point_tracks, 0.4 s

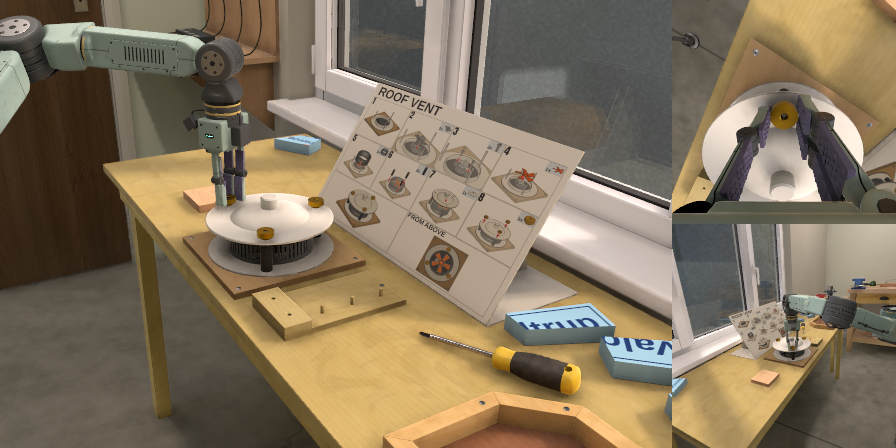R -202 -58 1283, -1 91 40, 47 -35 81, 28. Base. Camera 568, 1 -92 -40
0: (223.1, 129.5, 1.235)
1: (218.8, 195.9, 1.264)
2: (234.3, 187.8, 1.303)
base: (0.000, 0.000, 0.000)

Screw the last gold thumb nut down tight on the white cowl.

0: (223.3, 129.4, 1.236)
1: (219.0, 194.0, 1.273)
2: (234.7, 189.3, 1.296)
